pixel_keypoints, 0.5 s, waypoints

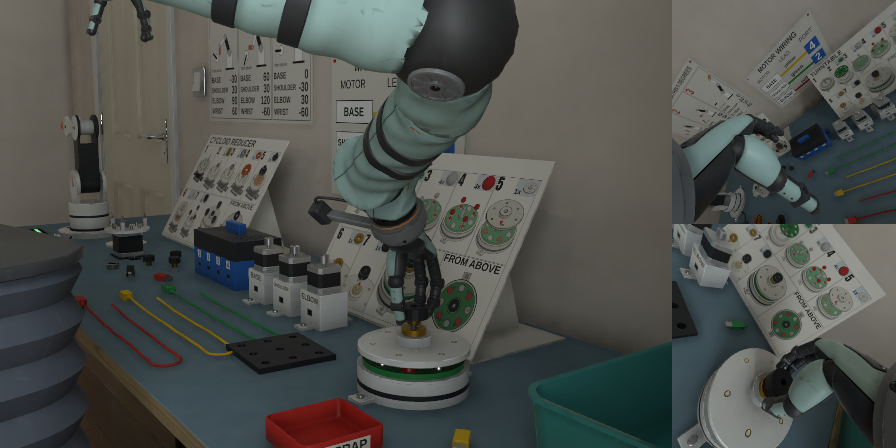R 92 104 880, 0 99 15, 62 -11 78, 39, tips 12 13 104, 20 65 105, 5 65 105. L -337 -301 1142, -1 99 15, -64 11 -76, 81, tips 13 10 103, 18 -89 104, 3 -90 105. Base. Camera 339, 0 -99 -16

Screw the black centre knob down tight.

R579480498580637495574618504t500501500m500500500 L282116501 B500500500
